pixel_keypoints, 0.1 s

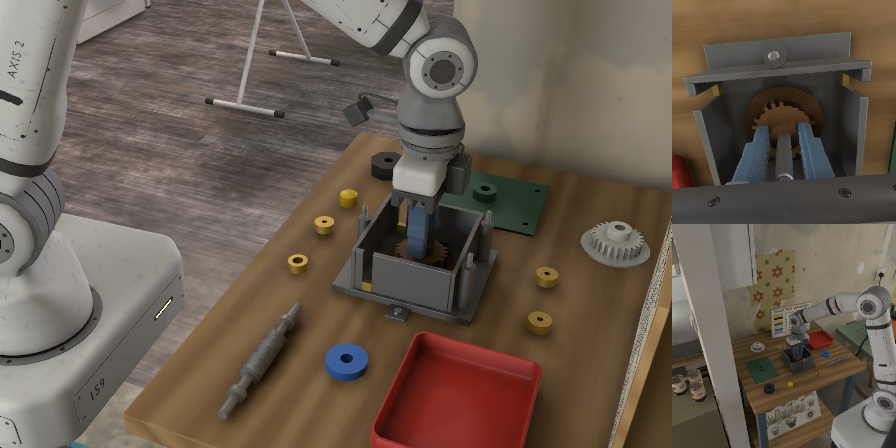R 100 17 862, -1 82 57, 38 -52 76, 27. Base. Camera 1412, 0 -83 -56

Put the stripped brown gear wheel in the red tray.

R595334471584483485589470462 B500500500
